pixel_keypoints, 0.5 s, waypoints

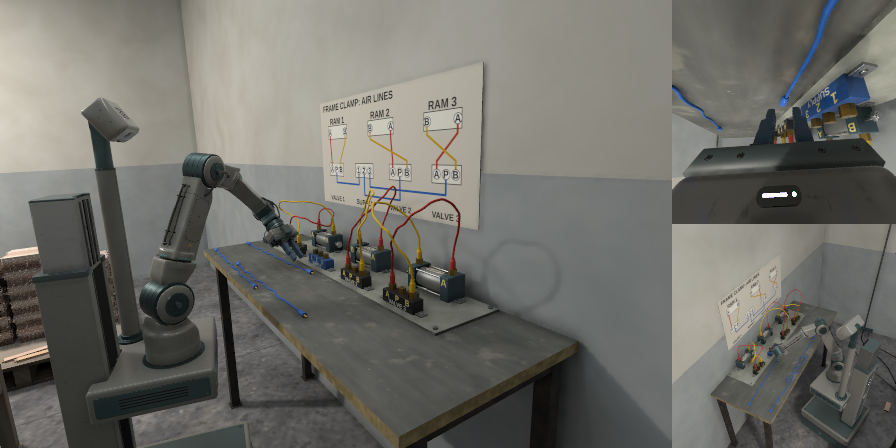R -141 114 1364, 59 75 -30, 62 -19 76, 24. Base. Camera 429, -4 -98 -20

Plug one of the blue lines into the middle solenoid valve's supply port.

R452525482467566482475561483 B500500500
